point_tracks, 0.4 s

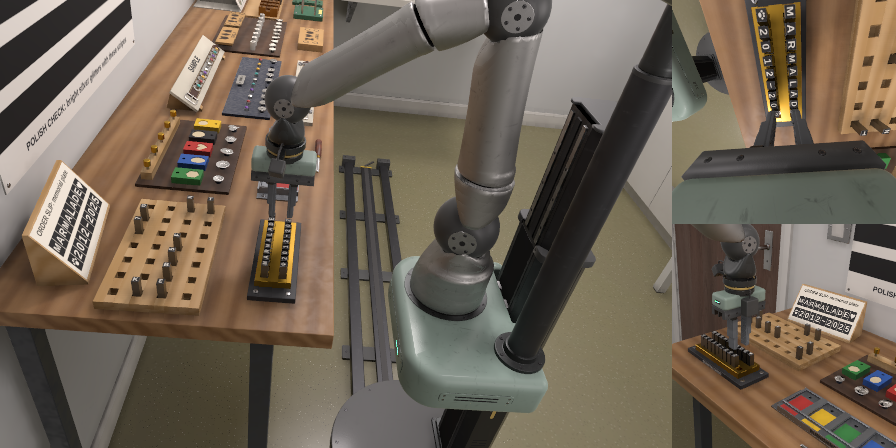R -103 -27 1016, -12 78 61, -99 -9 -8, 23. Base. Camera 687, 11 -79 -60
0: (283.8, 153.3, 0.943)
1: (291.6, 209.4, 1.018)
2: (268.7, 207.4, 1.015)
base: (0.000, 0.000, 0.000)

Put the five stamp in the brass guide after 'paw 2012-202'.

0: (235.6, 161.2, 0.906)
1: (247.4, 218.9, 0.981)
2: (223.6, 216.8, 0.978)
